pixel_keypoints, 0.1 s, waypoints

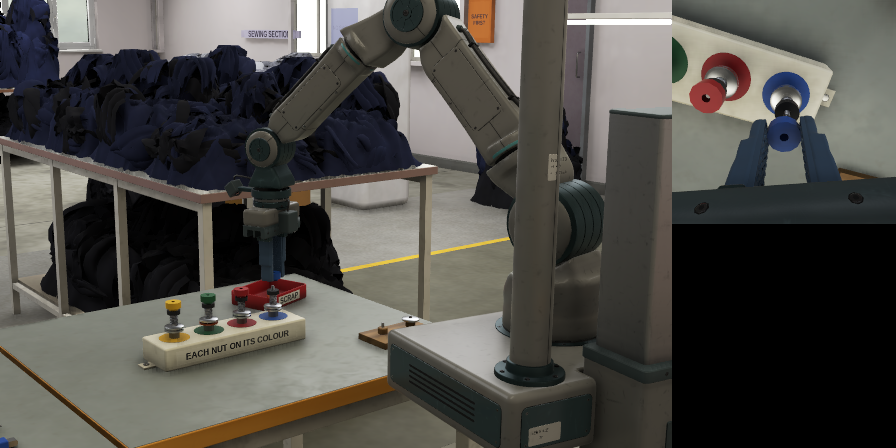R -112 86 1687, 1 98 20, 51 -18 84, 24. Base. Camera 1373, 0 -98 -21

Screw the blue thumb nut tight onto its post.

R435472501437573507436568497 B500500500
